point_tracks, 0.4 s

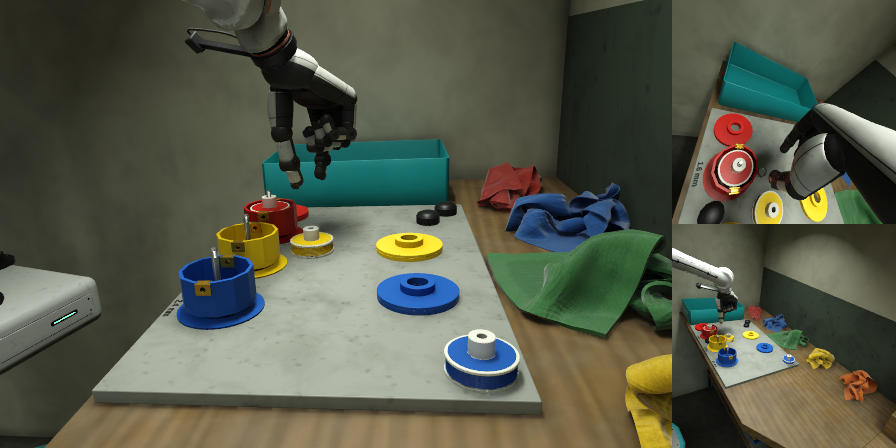R -44 -84 841, 5 95 31, 59 -28 76, 22, tips 22 36 177, 22 97 178, 9 62 106, -14 57 93, -30 55 85. Base. Camera 1095, -5 -95 -30
0: (302.1, 93.5, 0.804)
1: (299.3, 173.0, 0.825)
2: (315.6, 167.7, 0.857)
3: (0.022, 0.036, 0.177)
4: (0.022, 0.097, 0.178)
5: (0.009, 0.062, 0.106)
6: (-0.014, 0.057, 0.093)
7: (-0.030, 0.055, 0.085)
base: (0.000, 0.000, 0.000)

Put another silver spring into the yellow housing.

0: (304.0, 113.4, 0.813)
1: (301.1, 191.5, 0.834)
2: (317.2, 185.6, 0.866)
4: (0.021, 0.097, 0.178)
6: (-0.014, 0.058, 0.093)
